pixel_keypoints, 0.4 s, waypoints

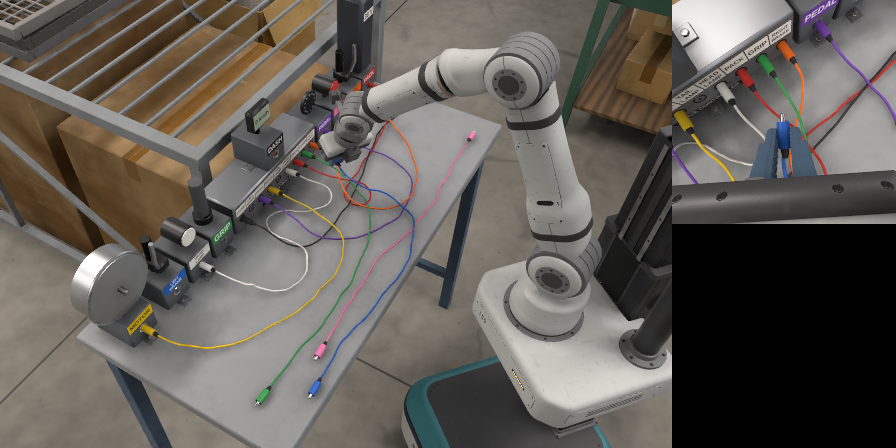R 0 -153 1495, -21 32 92, 87 -37 32, 13. Base. Camera 1956, 0 -67 -75

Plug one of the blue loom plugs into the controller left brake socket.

R470425466451466462457459463 B500500500
